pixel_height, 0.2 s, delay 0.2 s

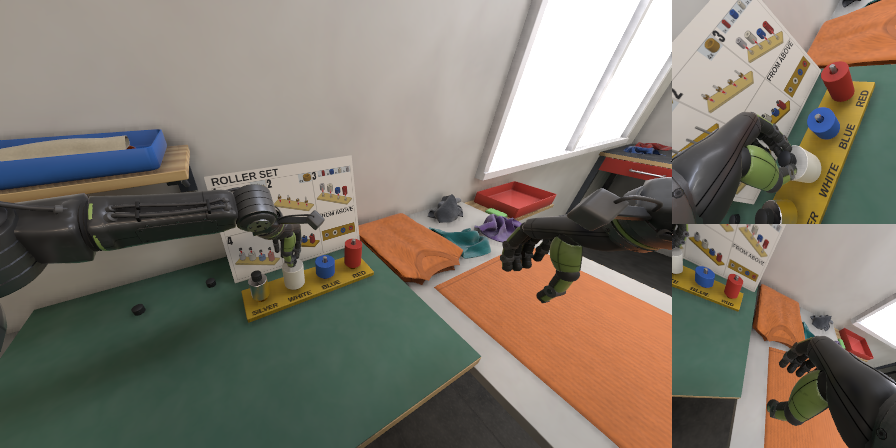R 300 264 267, 0 100 -1, -8 1 100, 49, tips 14 15 124, 21 79 125, 4 79 125, -13 80 122, -28 81 110. L -109 378 453, 0 100 1, -14 1 -99, 16, tips 15 -31 124, 21 -62 125, 4 -62 125, -13 -57 122, -28 -59 109. Base. Head 0 32. Camera 495, 0 52 85, 100 0 0

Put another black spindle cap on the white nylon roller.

R526277231500500500501t500500500i500500500m500500500r500500500l500500500 L292259109500500500485t500487496i500508497m500507497r500500500l500500500 B500500500 E501500
